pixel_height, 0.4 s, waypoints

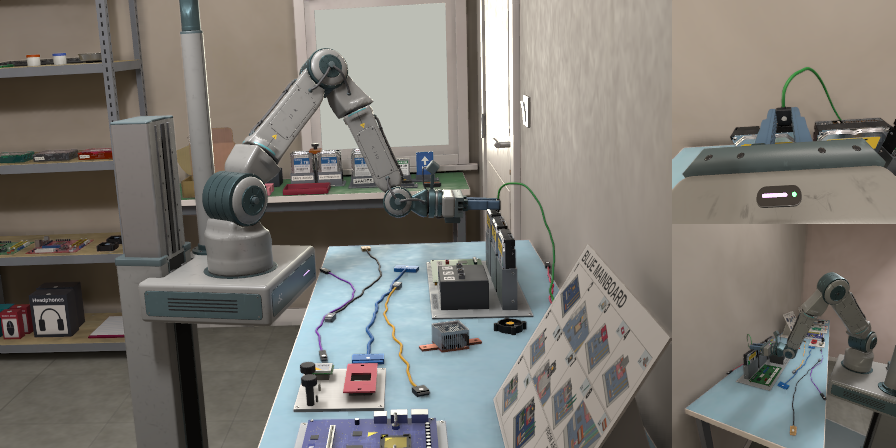R 349 398 1935, 100 5 -8, -8 -2 -100, 21. Base. Camera 571, -1 22 98, 100 5 0

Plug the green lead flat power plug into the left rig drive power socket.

R492208160500500500480 B500500500
